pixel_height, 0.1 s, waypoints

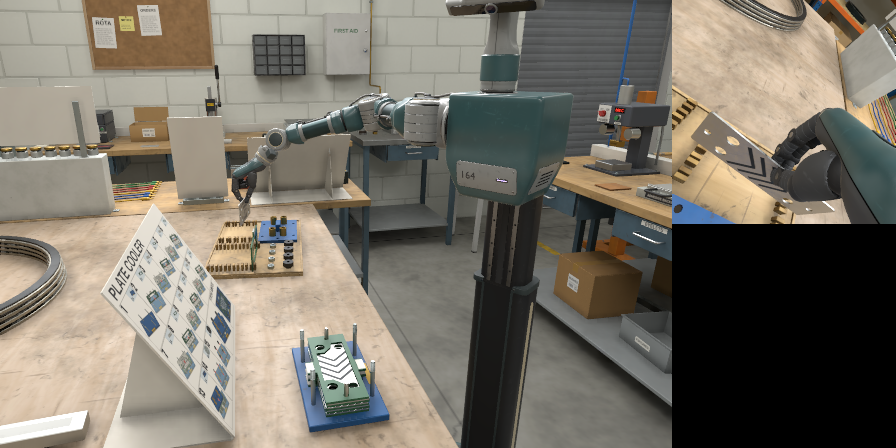R -298 418 1492, -7 100 1, -99 -7 -8, 0, tips 15 42 124, 23 55 125, 7 53 126, -10 40 62, -21 39 56. Base. Camera 545, 0 32 95, 100 0 0

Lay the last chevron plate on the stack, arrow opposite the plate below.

R243185169499500502500t502517493i499491496m499490495r500500496l500501497 B500500500
